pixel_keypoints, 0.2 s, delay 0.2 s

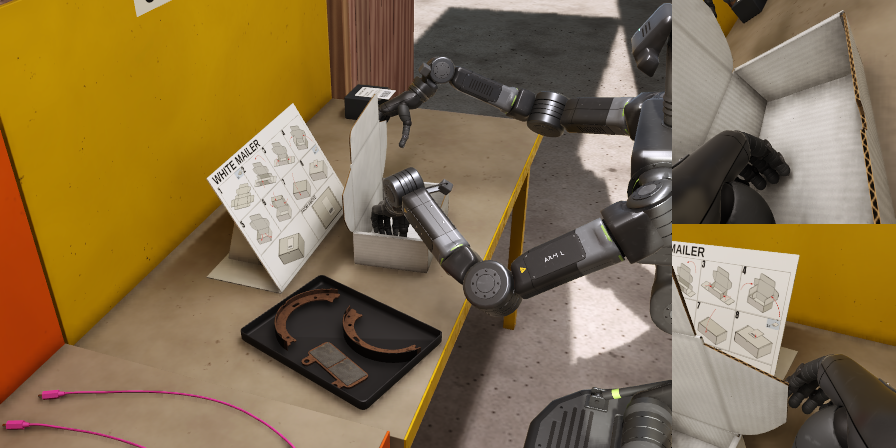R 134 -211 1961, -13 99 -4, -95 -12 28, 54, tips 15 12 124, 21 81 125, 4 81 125, -13 82 121, -28 84 109. L 146 35 1826, 5 86 51, 22 49 -84, 54, tips 15 -12 124, 21 -82 126, 4 -82 125, -12 -82 121, -27 -84 109. Base. Camera 1810, -5 -85 -52

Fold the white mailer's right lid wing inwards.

R572307495582379494551376495t500499500i500500500m500500500r500500500l500500500 L560464504565541506556518502t500499500i500500500m500499500r500500500l500500500 B500500500
